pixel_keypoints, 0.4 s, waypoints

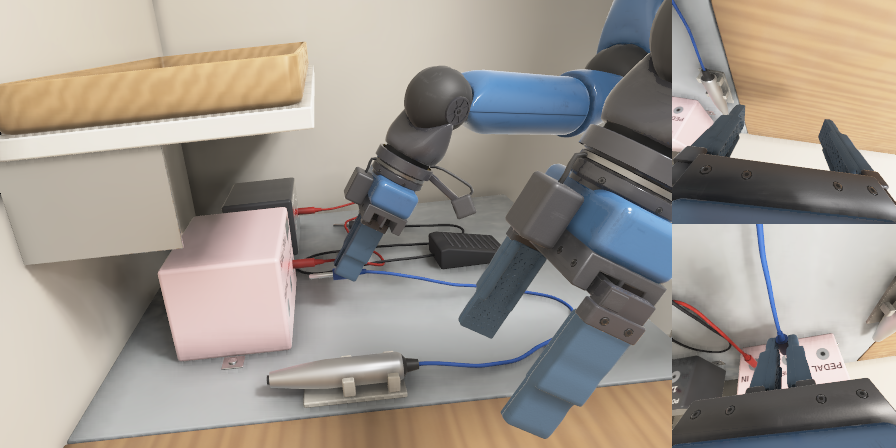R 15 51 659, -44 85 29, 4 34 -94, 13. L 110 87 346, -44 85 30, 2 34 -94, 94. Camera 336, -10 -93 -35

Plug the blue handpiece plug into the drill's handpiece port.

R545444508499563498500573517 L777463498
